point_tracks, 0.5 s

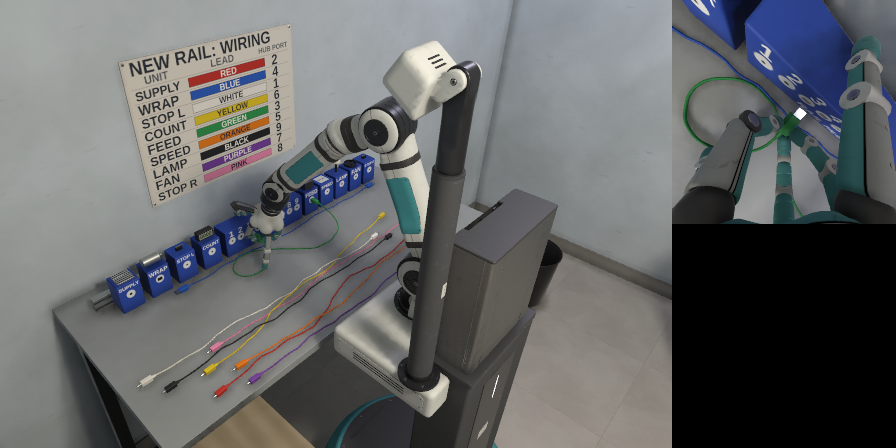R -231 42 1538, -31 57 76, 82 -24 52, 13, tips 0 -15 147, 103 -34 138, 8 12 147, -8 11 146, -97 -31 141. Base. Camera 969, 1 -82 -57
0: (267.5, 213.7, 1.447)
1: (254.4, 238.0, 1.529)
2: (264.0, 235.2, 1.546)
3: (0.000, -0.015, 0.147)
4: (0.103, -0.034, 0.138)
5: (0.008, 0.012, 0.147)
6: (-0.008, 0.011, 0.146)
7: (-0.097, -0.031, 0.141)
base: (0.000, 0.000, 0.000)

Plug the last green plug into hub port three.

0: (267.4, 214.7, 1.449)
1: (256.1, 238.4, 1.535)
2: (262.0, 236.7, 1.545)
3: (0.000, -0.012, 0.145)
4: (0.107, -0.035, 0.134)
5: (0.006, 0.009, 0.145)
6: (-0.007, 0.009, 0.145)
7: (-0.102, -0.034, 0.137)
